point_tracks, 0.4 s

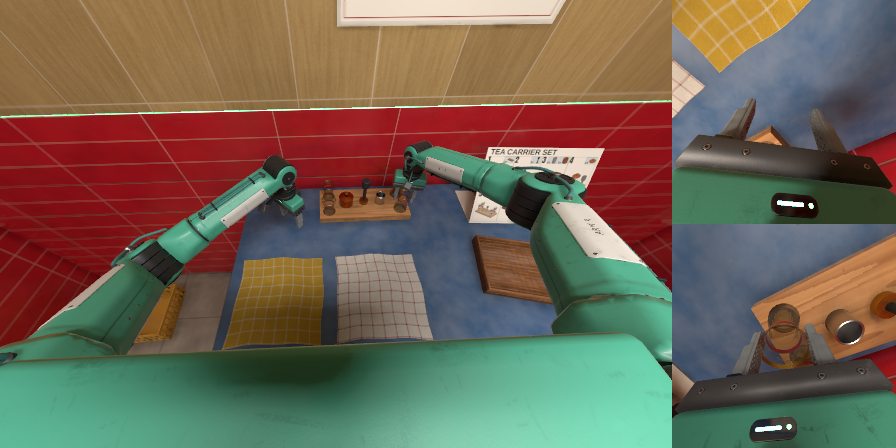R 271 -105 902, 0 60 80, -98 -17 13, 53. L -154 -21 787, 0 59 80, -74 -54 40, 72. Base. Camera 752, 0 -60 -80
0: (410.3, 173.7, 0.806)
1: (411.7, 198.3, 0.897)
2: (393.1, 195.4, 0.907)
10: (284.8, 192.9, 0.690)
11: (282.5, 210.2, 0.805)
12: (299.9, 223.9, 0.768)
base: (0.000, 0.000, 0.000)

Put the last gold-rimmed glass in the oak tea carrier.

0: (409.6, 175.8, 0.813)
1: (409.8, 199.8, 0.905)
2: (393.8, 197.3, 0.913)
10: (284.7, 192.9, 0.690)
11: (282.5, 210.2, 0.805)
12: (299.9, 223.9, 0.768)
